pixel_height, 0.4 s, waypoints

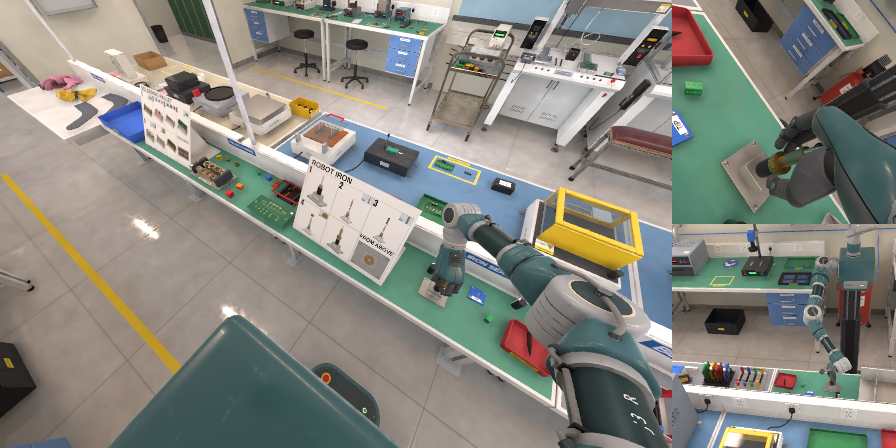R 332 665 269, 0 100 0, -15 0 -99, 32, tips 15 23 124, 24 70 125, 7 70 125, -10 40 66, -21 39 60. Base. Camera 756, 0 80 60, 100 0 0

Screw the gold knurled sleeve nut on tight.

R443281092500500500492t500502500i500493500m499496500r500500499l499500500 B500499500
